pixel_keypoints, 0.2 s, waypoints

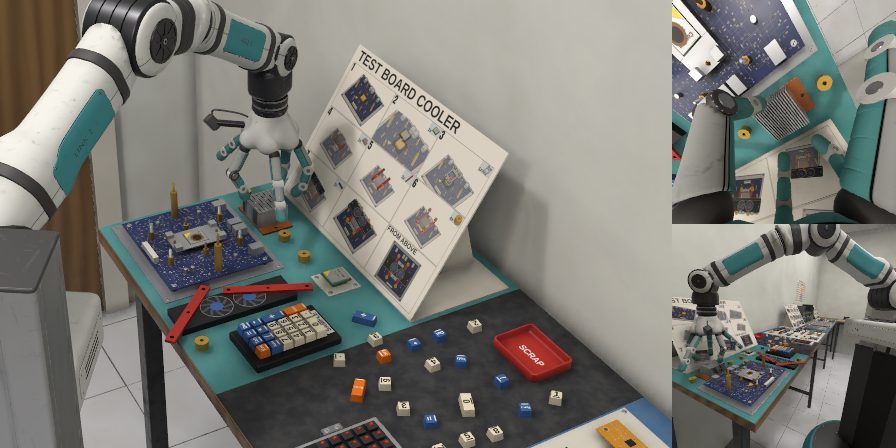R -115 -64 1928, -4 83 55, 86 -25 44, 74, tips 0 -45 147, 112 -36 129, 27 37 146, -26 36 146, -112 -37 130. Base. Camera 1085, 4 -83 -56

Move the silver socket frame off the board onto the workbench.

R430354498408454499452437497t500505500i500500500m497496500r503496500l500500500 B500500500
